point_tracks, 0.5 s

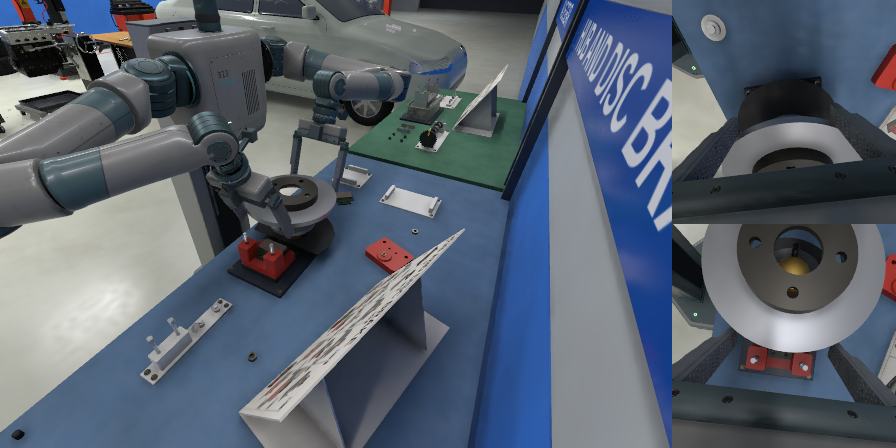R -169 -4 733, 14 54 83, 88 31 -35, 128. L -64 -121 889, -19 92 35, 88 31 -36, 128. Base. Camera 607, 2 -79 -62
0: (244.1, 189.8, 0.633)
1: (239.6, 212.1, 0.759)
2: (289.6, 231.4, 0.707)
10: (319.7, 138.6, 0.848)
11: (335.2, 187.9, 0.862)
12: (291.4, 174.3, 0.916)
base: (0.000, 0.000, 0.000)

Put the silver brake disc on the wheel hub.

0: (246.2, 189.9, 0.643)
1: (243.2, 209.9, 0.772)
2: (292.6, 228.4, 0.720)
10: (317.1, 139.9, 0.842)
11: (331.7, 189.8, 0.850)
12: (287.6, 176.1, 0.904)
